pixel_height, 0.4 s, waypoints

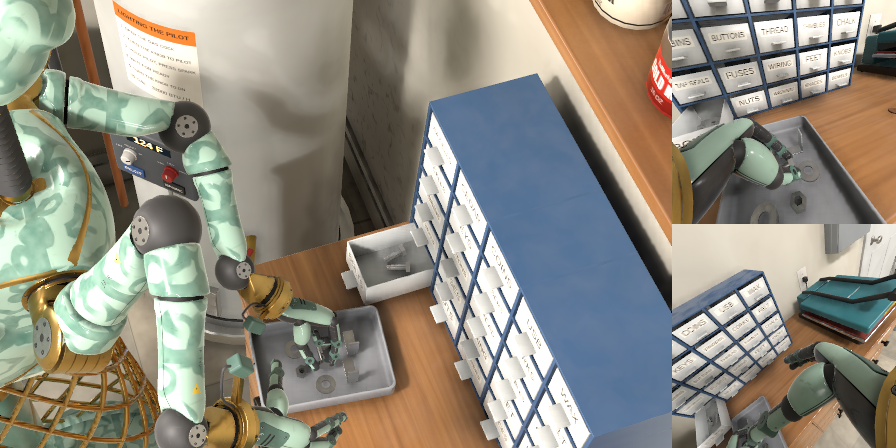R 3 1240 522, 29 52 80, 76 39 -53, 81, tips 13 -10 103, 18 89 104, 3 90 105. L 27 1518 692, 19 81 -56, -95 0 -33, 5, tips 13 -26 105, 13 -50 106, 5 -37 55. Camera 1552, 3 85 52, 100 -3 0

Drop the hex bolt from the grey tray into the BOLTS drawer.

R306393312500500500500 L324351062500500500495t501493498i501506498m500500501
